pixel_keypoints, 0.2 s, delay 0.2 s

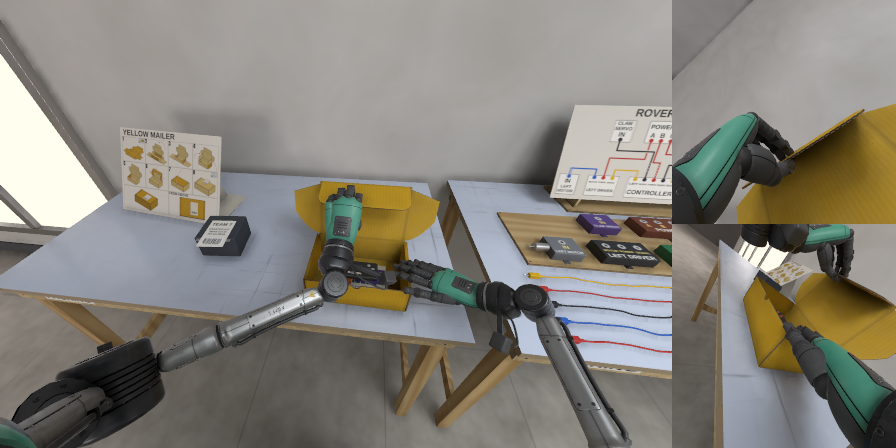R 215 191 609, -29 56 78, -73 -66 20, 29, tips 56 104 74, 27 143 97, 4 153 102, -17 145 97, -39 122 87. L 47 -56 591, 18 -42 89, -5 90 44, 3, tips 15 -37 124, 21 -55 127, 4 -56 127, -13 -53 123, -27 -50 109. Base. Head 8 35. Camera 1345, -1 -77 -64

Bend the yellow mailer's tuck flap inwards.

R615591520595633509577609516t500499502i500500500m500500500r500480517l499502497 L512462423518457447519446457t500489497i500509497m500509496r501507497l500501500
